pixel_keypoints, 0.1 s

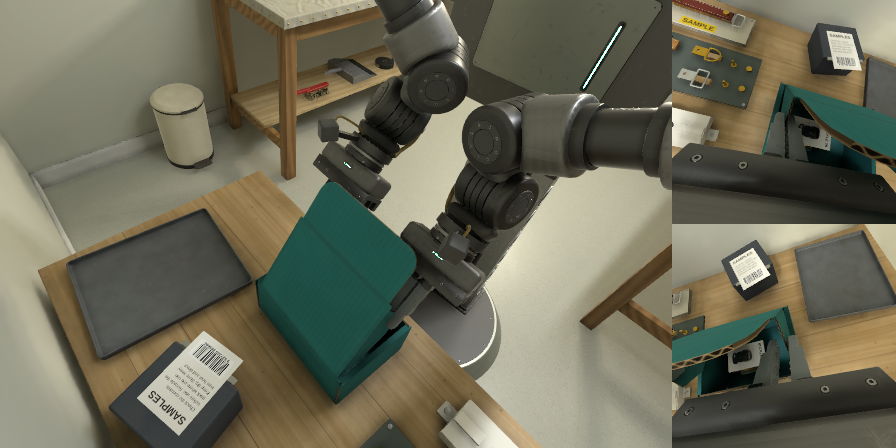R -33 3 604, -58 78 23, -62 -61 50, 14. L 75 125 526, -57 79 23, -67 -61 41, 2. Base. Camera 1468, 8 -65 -75

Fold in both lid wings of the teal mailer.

R525372483493486486479466495 L612534501551630498559643502 B500500500
